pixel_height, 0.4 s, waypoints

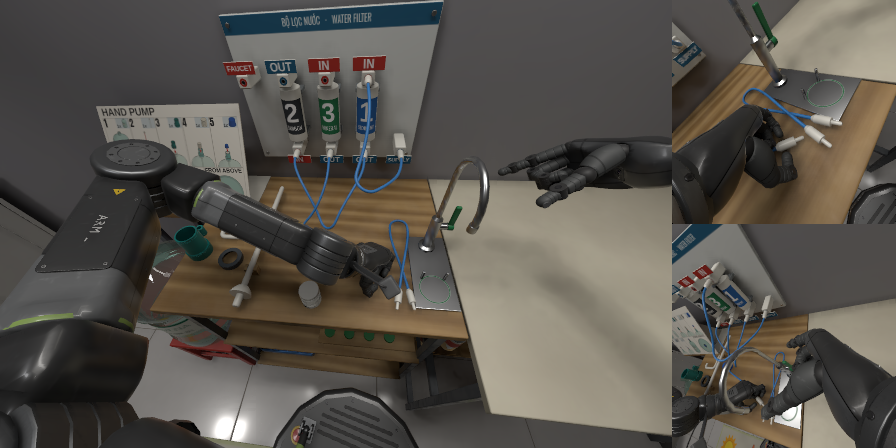R 280 238 278, -86 52 -3, 14 28 95, 72, tips 15 -12 123, 15 106 124, 6 44 74, -10 40 66, -21 39 60. L 72 479 237, 14 98 -13, -63 -1 -77, 14, tips 18 -26 107, 17 -68 108, 6 -43 74, -10 -40 66, -21 -39 59. Base. Head 18 39. Camera 482, -4 75 66, 100 6 0

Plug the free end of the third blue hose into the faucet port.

R522182245500500500499t500500500i500500500m500500500r500500500l500500500 L378282000500500500496t500496500i500504500m499500500l500499500 B500500500
